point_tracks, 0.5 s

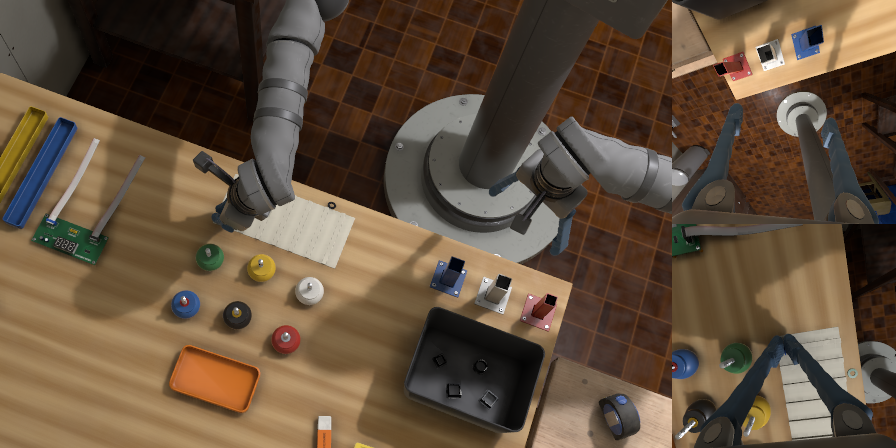R -201 -16 1565, -38 19 90, 36 -87 33, 1. L 318 -12 1452, -4 35 94, -68 -70 23, 124. Camera 1492, 4 -35 -94
0: (241.6, 199.7, 1.457)
1: (220.1, 219.1, 1.562)
2: (224.8, 209.1, 1.569)
10: (546.9, 187.6, 1.339)
11: (496.1, 185.7, 1.468)
12: (559.6, 246.2, 1.435)

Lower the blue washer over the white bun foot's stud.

0: (239.8, 195.9, 1.449)
1: (216.6, 222.5, 1.550)
2: (227.3, 202.1, 1.565)
10: (547.0, 187.5, 1.339)
11: (496.2, 185.6, 1.468)
12: (559.6, 246.1, 1.435)
